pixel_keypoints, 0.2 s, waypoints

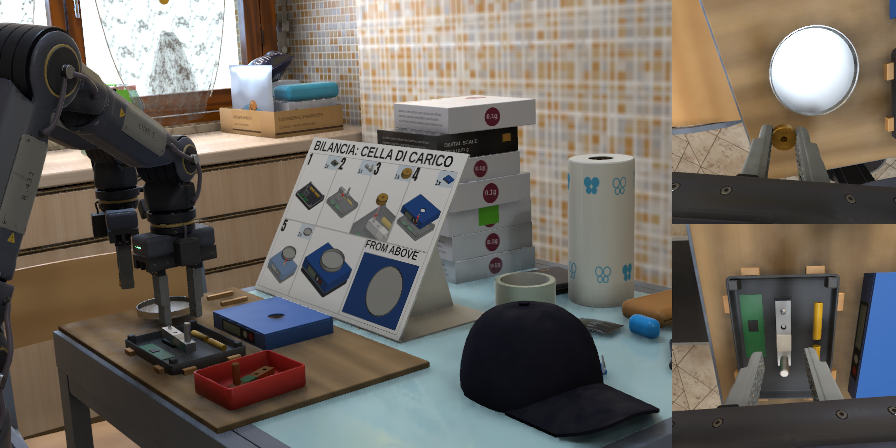R -226 128 1401, 6 98 20, 78 -17 61, 40. L -343 90 1580, 6 98 20, 29 18 -94, 22. Base. Camera 465, -5 -98 -20

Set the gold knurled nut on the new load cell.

R353494459350630450370610470 L301476455308590462308585449 B500500499
